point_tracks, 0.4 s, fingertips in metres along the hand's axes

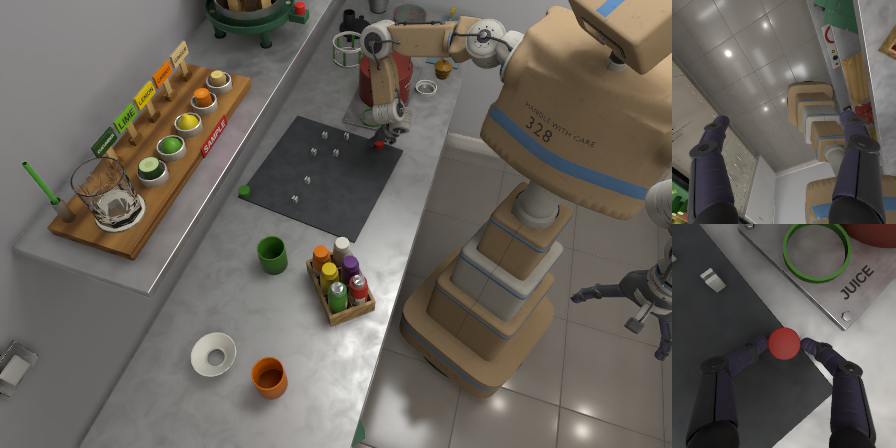R 152 -290 1686, -19 11 98, 92 -33 21, 37, tips 0 -27 146, 0 27 147. L 479 171 811, 1 56 83, -73 -56 40, 126, tips 0 75 146, 0 -74 147. Base. Camera 1260, -1 -56 -83
0: (388.2, 130.4, 1.569)
1: (370.8, 143.1, 1.680)
2: (385.5, 138.2, 1.692)
3 thumb: (0.000, -0.027, 0.146)
4 index: (0.000, 0.027, 0.147)
10: (656.0, 292.3, 0.712)
11: (577.8, 296.8, 0.840)
12: (660.6, 352.6, 0.782)
13 thumb: (0.000, 0.075, 0.146)
14 index: (0.000, -0.074, 0.147)
base: (0.000, 0.000, 0.000)

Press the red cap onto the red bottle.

0: (388.2, 130.4, 1.569)
1: (373.4, 142.2, 1.682)
2: (382.9, 139.1, 1.690)
3 thumb: (0.000, -0.004, 0.138)
4 index: (0.000, -0.006, 0.133)
10: (656.0, 292.4, 0.712)
11: (577.9, 296.8, 0.840)
12: (660.6, 352.7, 0.783)
